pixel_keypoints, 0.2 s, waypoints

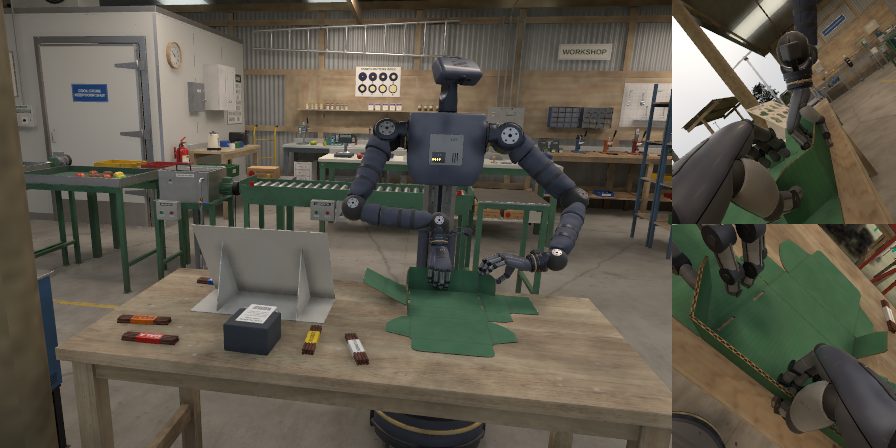R 373 215 1711, 0 92 39, -7 39 -92, 0, tips 17 41 122, 22 55 124, 5 55 123, -12 52 120, -28 56 109. L 512 180 1647, -68 70 20, 73 68 11, 40, tips 17 -22 124, 21 -75 125, 4 -79 125, -12 -77 122, -27 -79 109. Base. Camera 611, 2 -97 -23

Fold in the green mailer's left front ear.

R607549504603592505604596505t501520491i499488496m500498500r500499500l500500500 L672545489649588491640574494t499491498i500505499m500503499r500503500l500503500 B500500500
